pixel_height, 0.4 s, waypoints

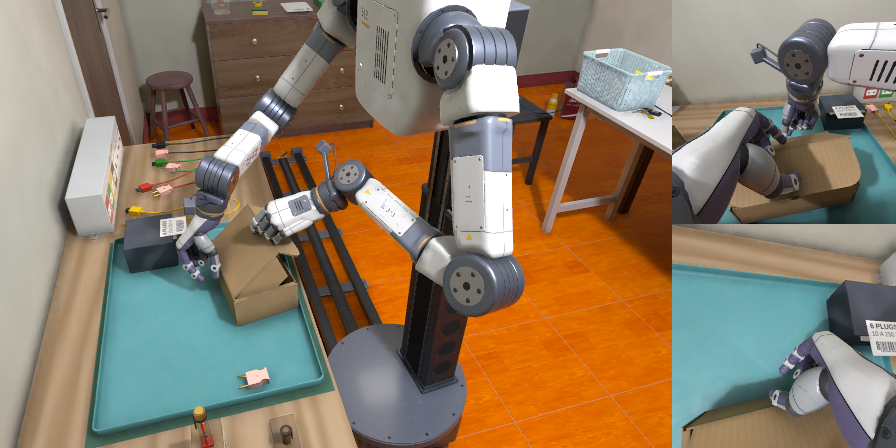R -271 728 806, 32 89 -33, -91 38 14, 11, tips 15 28 124, 15 65 125, 7 44 74, -10 40 66, -22 39 59. L -137 635 853, -47 81 35, 81 23 55, 28, tips 15 -17 125, 15 -77 125, 6 -43 74, -10 -40 66, -22 -39 60. Base. Camera 792, 1 59 81, 100 -1 0

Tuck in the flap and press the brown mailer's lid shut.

R207274062500500500501t499500500i500500500m500500500r500500499l500500499 L268229147480511522499t499499500i500501500m500500500r500500500l500501500 B500500500
